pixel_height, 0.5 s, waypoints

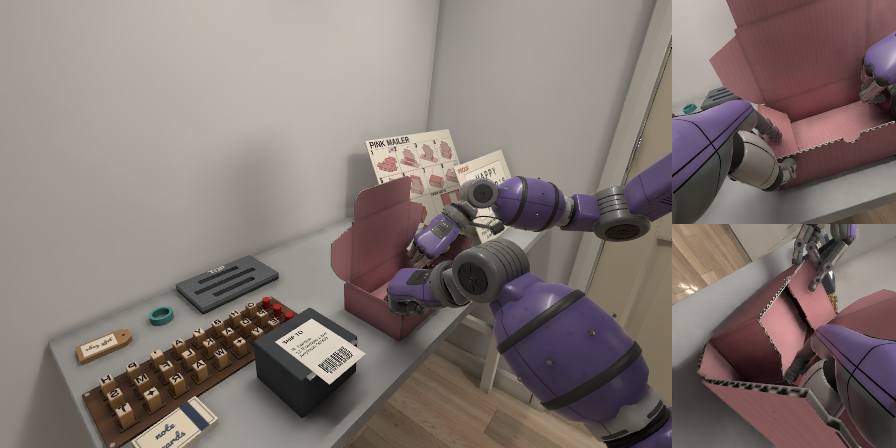R 195 425 720, -31 91 28, -69 -1 -72, 0, tips 17 36 106, 19 50 108, 7 46 62, -10 43 56. L 143 392 514, 11 95 30, 78 10 -61, 9, tips 21 -50 120, 18 -103 125, 6 -44 74, -10 -40 66. Base. Camera 449, 0 39 92, 100 -1 0

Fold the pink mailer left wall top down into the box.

R416271019500500499500t500498500i500501500m500499502r500500500 L412314053498499498491t500497498i497502500m500500500r500500500 B500500500
